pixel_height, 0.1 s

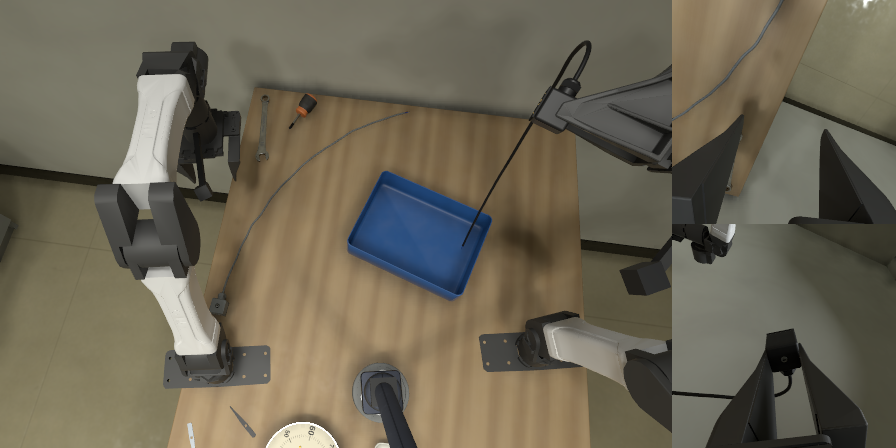R 192 325 217, -85 -3 52, -25 -85 -46, 27. L -232 788 390, 2 100 -1, -100 2 -6, 75. Camera 908, 0 94 35, 100 0 0

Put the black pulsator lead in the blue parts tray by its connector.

R566119579498500499495
